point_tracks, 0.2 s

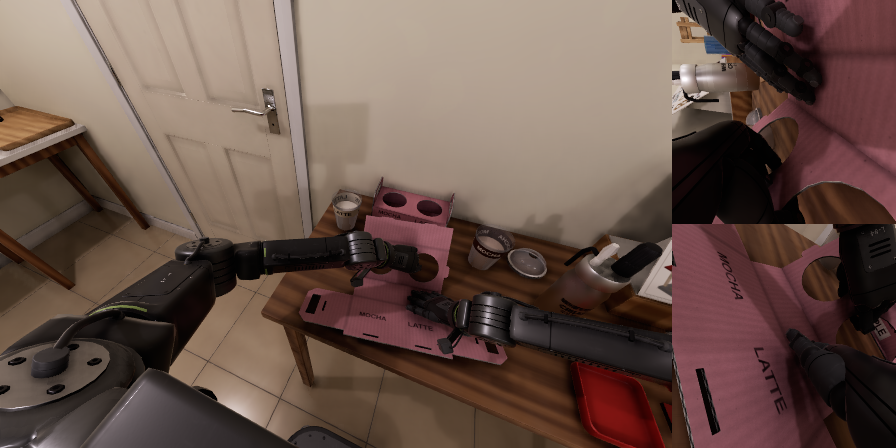R 222 244 599, 5 79 61, -33 -56 76, 26, tips 47 87 62, 22 120 82, 4 132 82, -15 122 82, -34 104 70. L 183 98 689, 27 1 96, -93 -27 27, 6, tips 14 -26 90, 15 -53 92, 5 -37 62, -8 -34 55, -18 -32 50. Base. Head 22 45. Camera 599, 0 -70 -71
0: (440.7, 296.2, 0.525)
1: (436.5, 336.7, 0.581)
2: (424.4, 319.4, 0.616)
3: (0.047, 0.087, 0.062)
4: (0.022, 0.120, 0.082)
5: (0.004, 0.132, 0.082)
6: (-0.015, 0.122, 0.082)
7: (-0.034, 0.104, 0.070)
10: (402.2, 266.3, 0.573)
11: (398.4, 258.0, 0.692)
12: (408.1, 261.0, 0.685)
13: (0.014, -0.026, 0.090)
14: (0.015, -0.053, 0.092)
15: (0.005, -0.037, 0.062)
16: (-0.008, -0.034, 0.055)
17: (-0.018, -0.032, 0.050)
base: (0.000, 0.000, 0.000)
head: (0.388, 0.792)

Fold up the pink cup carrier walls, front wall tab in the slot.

0: (438.6, 297.1, 0.535)
1: (434.5, 336.9, 0.590)
2: (426.3, 325.6, 0.615)
3: (0.046, 0.087, 0.062)
4: (0.022, 0.121, 0.079)
5: (0.001, 0.113, 0.100)
6: (-0.015, 0.121, 0.083)
7: (-0.034, 0.105, 0.070)
10: (405.1, 254.4, 0.588)
11: (398.1, 257.9, 0.706)
12: (407.4, 260.7, 0.699)
13: (0.013, -0.026, 0.090)
14: (0.014, -0.053, 0.092)
15: (0.005, -0.036, 0.062)
